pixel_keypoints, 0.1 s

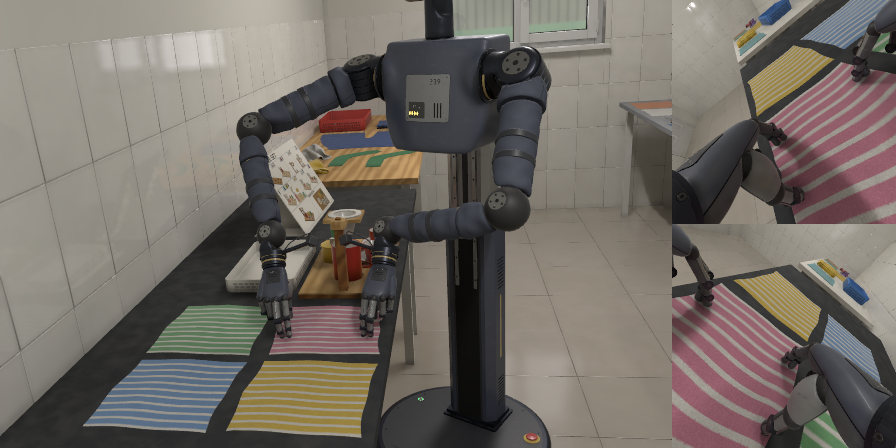R -117 240 1543, 17 94 28, -4 29 -95, 87, tips 15 -6 124, 24 97 126, 6 95 126, -10 40 66, -21 39 59. L 83 232 1512, -1 95 32, 25 -31 92, 75, tips 15 -4 125, 23 -94 126, 7 -93 125, -10 -40 60, -21 -40 54. Base. Camera 706, -8 -95 -31

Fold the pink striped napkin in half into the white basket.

R441579500452635494448659507t500516502i499496501m500490499r500500498l500501498 L535576500538631502529660497t500507499i500498499m500496500r500499505l500501503 B500500500
